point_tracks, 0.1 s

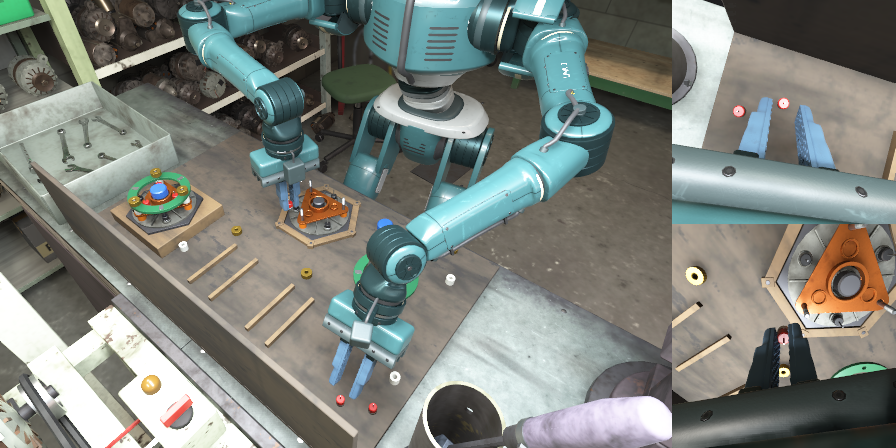R -89 -43 806, 0 70 71, 85 -37 37, 11. L 15 225 607, -29 90 33, -82 -41 41, 24. Base. Camera 650, 0 -70 -71
0: (283.1, 147.9, 0.720)
1: (281.1, 203.0, 0.800)
2: (295.5, 197.4, 0.811)
10: (372.8, 311.0, 0.567)
11: (333.3, 372.1, 0.616)
12: (358.8, 389.5, 0.598)
base: (0.000, 0.000, 0.000)

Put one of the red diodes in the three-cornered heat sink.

0: (297.0, 132.5, 0.751)
1: (296.4, 186.0, 0.833)
2: (305.7, 183.0, 0.839)
